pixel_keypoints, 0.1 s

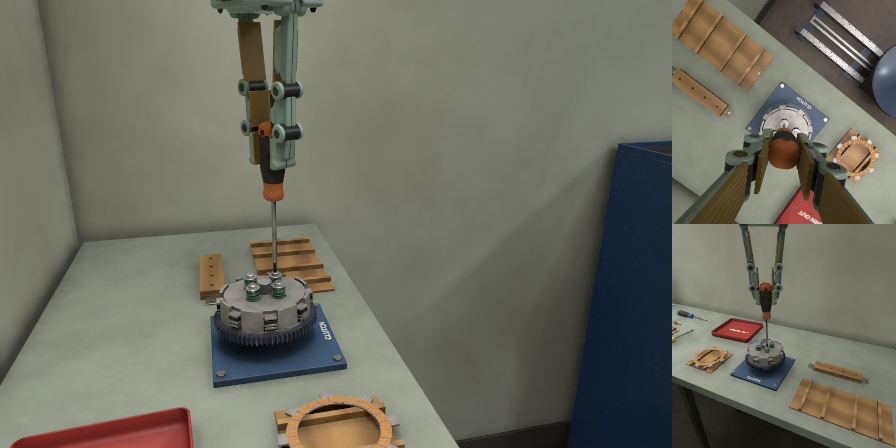R -81 -98 675, 0 95 32, 69 23 -69, 31. Base. Camera 395, 0 -95 -32

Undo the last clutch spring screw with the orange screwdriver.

R431238501426382497445389506 B500500500
